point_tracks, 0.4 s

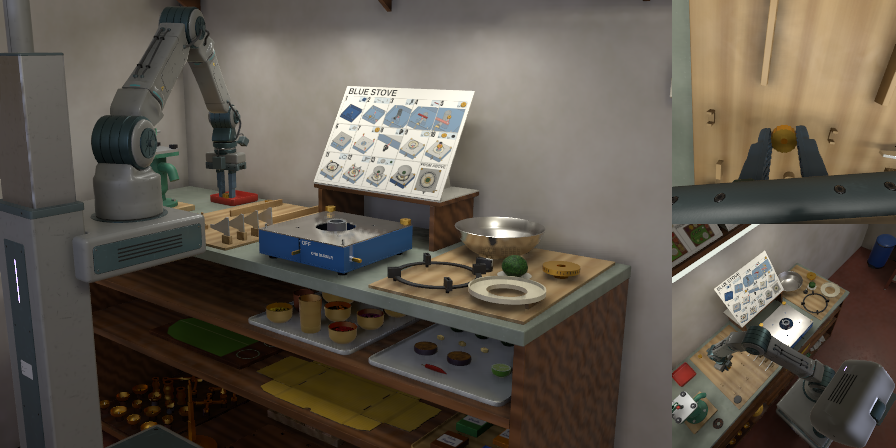R -319 -90 2181, 1 97 23, 90 9 -43, 24. Base. Camera 508, 0 -97 -23
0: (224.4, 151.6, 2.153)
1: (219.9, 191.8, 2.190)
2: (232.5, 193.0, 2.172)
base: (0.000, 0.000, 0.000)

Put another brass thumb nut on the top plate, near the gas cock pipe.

0: (233.5, 152.3, 2.037)
1: (231.2, 195.6, 2.062)
2: (238.5, 195.3, 2.066)
